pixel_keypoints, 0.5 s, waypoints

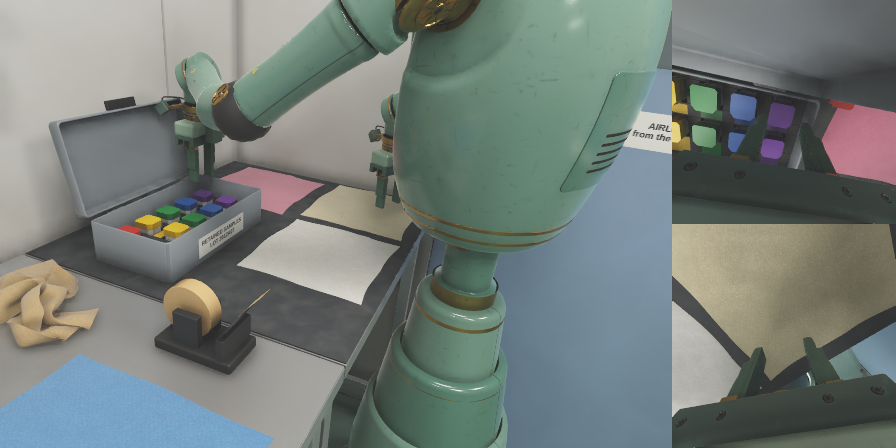R 123 -57 1083, -9 90 42, 72 -23 66, 49. L -297 -113 1023, -10 90 43, 38 -37 85, 41. Base. Camera 455, 9 -90 -42

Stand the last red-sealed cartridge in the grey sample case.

R558389500542467500560458500 L380329530380397537362407533 B500500500
